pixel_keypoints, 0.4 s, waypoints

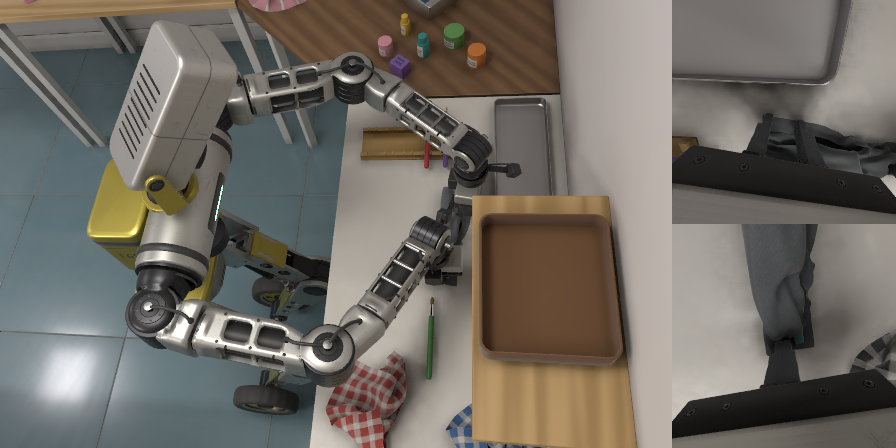R 215 115 1278, 21 44 87, 97 1 -24, 0. L 299 -46 1345, 18 45 87, -28 88 -39, 32. Base. Camera 1222, -17 -45 -88

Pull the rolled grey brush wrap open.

R595548502593581503605581501 L633427503630484503634454503
